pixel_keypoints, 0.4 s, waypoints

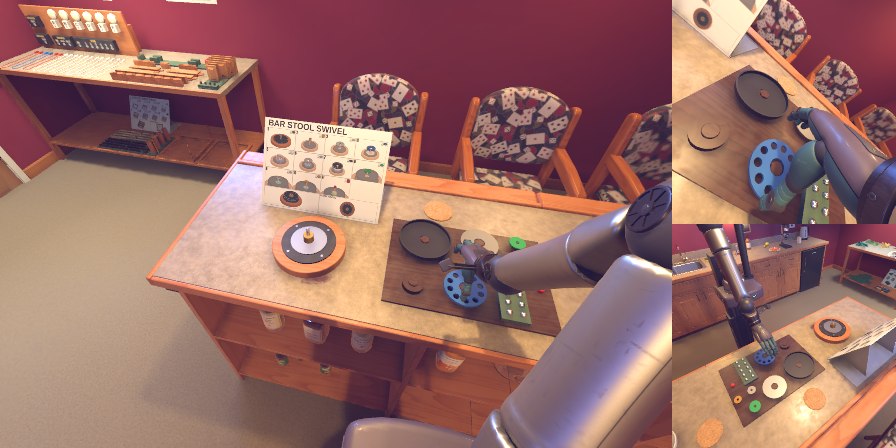R 327 130 818, 1 61 79, 15 -78 61, 96, tips 15 -22 117, 21 116 118, 4 117 119, -13 117 116, -28 114 95. Base. Camera 774, 0 -68 -73

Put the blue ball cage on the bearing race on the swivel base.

R641551528627615526623558524t501500500i500500500m500500500r500500499l500500500
